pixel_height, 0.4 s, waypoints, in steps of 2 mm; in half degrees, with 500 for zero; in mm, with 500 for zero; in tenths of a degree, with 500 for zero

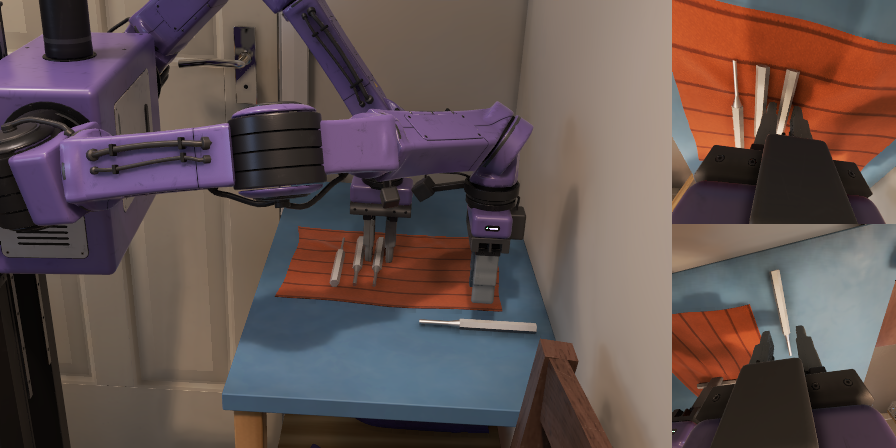R 206 529 978, 0 100 0, -8 0 -100, 34. L 79 582 1187, 0 100 0, 99 0 -11, 22. Base. Camera 1377, 1 41 91, 100 -2 0

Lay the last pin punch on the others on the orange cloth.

R480289421500500500510 L379247401500500500507 B500500499
